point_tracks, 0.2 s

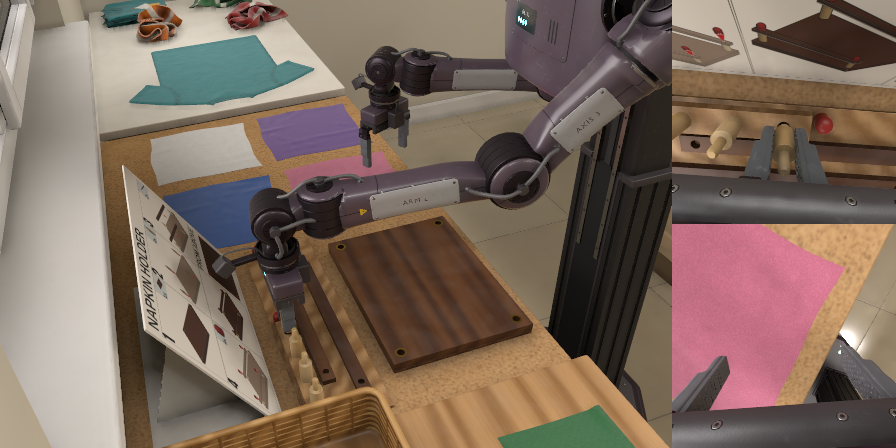R 114 -167 1517, 6 81 58, 72 -44 54, 110. L -83 157 1097, 5 81 58, -32 -54 78, 19. Base. Camera 814, -5 -81 -58
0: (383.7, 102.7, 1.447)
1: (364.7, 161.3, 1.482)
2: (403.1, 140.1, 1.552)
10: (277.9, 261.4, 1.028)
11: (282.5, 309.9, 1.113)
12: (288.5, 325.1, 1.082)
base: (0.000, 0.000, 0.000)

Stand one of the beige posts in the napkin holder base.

0: (383.6, 102.7, 1.447)
1: (364.6, 161.4, 1.482)
2: (403.0, 140.1, 1.552)
10: (278.9, 254.3, 1.022)
11: (284.8, 307.2, 1.100)
12: (287.9, 315.0, 1.084)
